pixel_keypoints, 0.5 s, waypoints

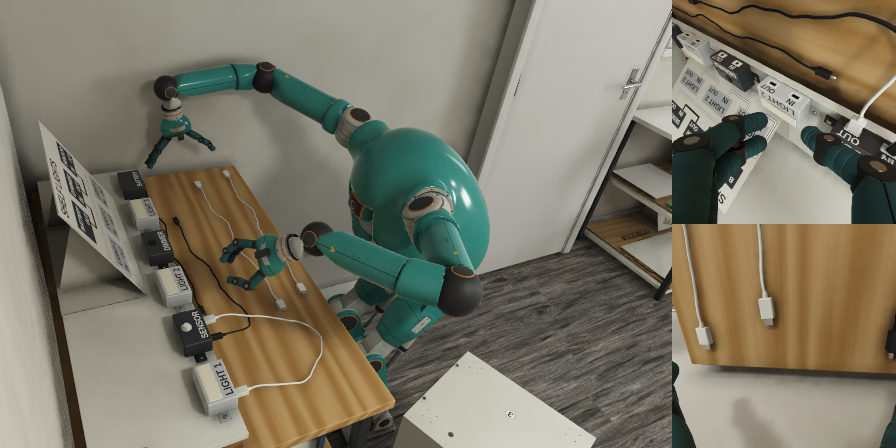R -475 -204 1741, 3 78 63, -89 31 -34, 126, tips 0 -95 133, 12 102 129, -12 104 128. L -235 100 1253, -84 30 45, 20 95 -24, 29, tips 0 24 145, 12 -22 147, -12 -23 147. Base. Camera 985, 13 -81 -57

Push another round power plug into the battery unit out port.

R334377514363419513317434511t500500500i500501499m500500500 L437543500397584499393547501t500499500i500500500m500500500 B500500500
